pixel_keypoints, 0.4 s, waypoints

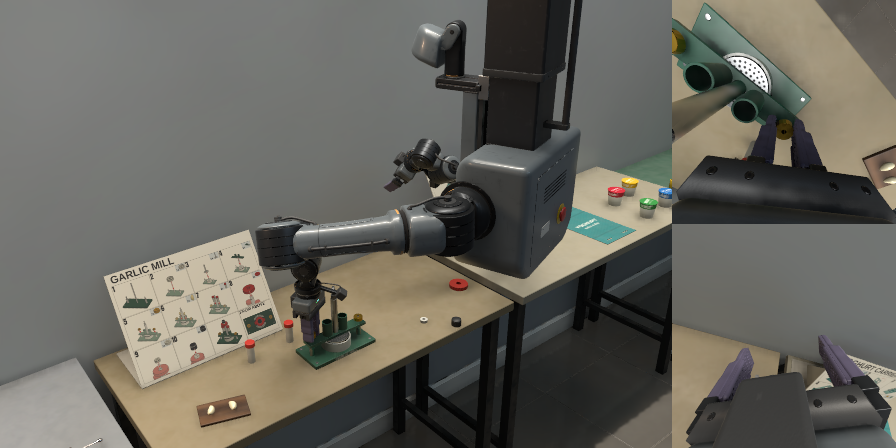R 191 -154 2128, -31 22 92, 50 -79 36, 94. L -65 288 1782, 4 90 43, -41 41 -82, 24. Base. Camera 1919, -4 -90 -43

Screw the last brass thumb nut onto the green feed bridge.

R575408500 L472608502473669508477662496 B500500500
